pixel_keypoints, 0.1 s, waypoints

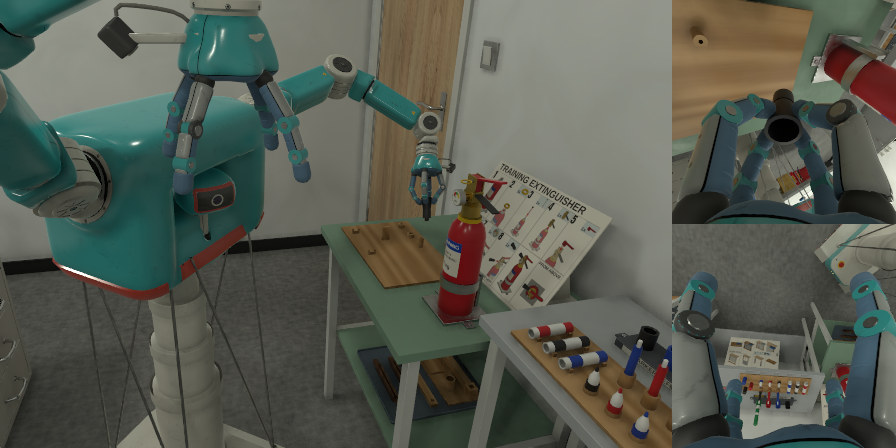R -98 -63 471, -4 91 42, 39 -37 84, 126, tips 0 -73 123, 72 0 123, 0 72 123, -72 0 123. L 251 -65 1379, -3 99 -16, 95 -2 -32, 22, tips 0 18 123, 19 0 122, 0 -17 123, -17 0 123. Base. Camera 683, 4 -91 -42

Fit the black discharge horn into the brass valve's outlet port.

R391197500m500500500r500500500 L590400485599459470588461465t500491496i488500494m500514494r514500494 B501500499
